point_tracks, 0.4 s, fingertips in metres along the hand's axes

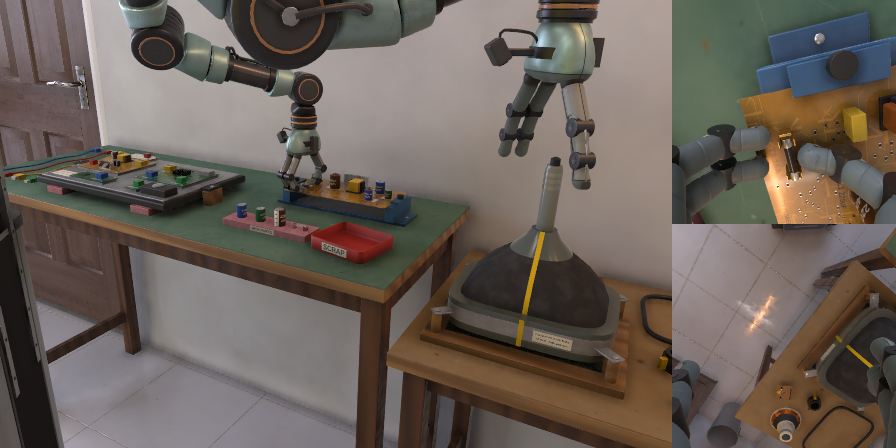R 240 -76 616, -2 94 34, -17 -34 92, 126, tips 0 -75 146, 12 74 147, -12 74 147. L -76 -80 1260, -2 94 35, 70 -23 68, 18, tips 0 18 129, 12 -17 131, -12 -17 131. Base. Camera 408, 2 -94 -35
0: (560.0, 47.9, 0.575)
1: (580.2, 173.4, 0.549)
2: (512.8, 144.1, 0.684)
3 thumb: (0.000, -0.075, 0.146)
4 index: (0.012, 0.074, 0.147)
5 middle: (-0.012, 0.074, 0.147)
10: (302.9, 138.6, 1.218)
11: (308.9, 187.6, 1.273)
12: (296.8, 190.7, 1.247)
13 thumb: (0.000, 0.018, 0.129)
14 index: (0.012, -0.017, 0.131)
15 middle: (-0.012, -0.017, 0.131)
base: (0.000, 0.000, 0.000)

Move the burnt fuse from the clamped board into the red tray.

0: (559.8, 47.8, 0.575)
1: (580.1, 173.3, 0.549)
2: (512.8, 144.0, 0.684)
10: (302.9, 138.7, 1.218)
11: (307.5, 187.9, 1.270)
12: (298.1, 190.3, 1.249)
14 index: (0.012, -0.009, 0.131)
15 middle: (-0.012, -0.009, 0.131)
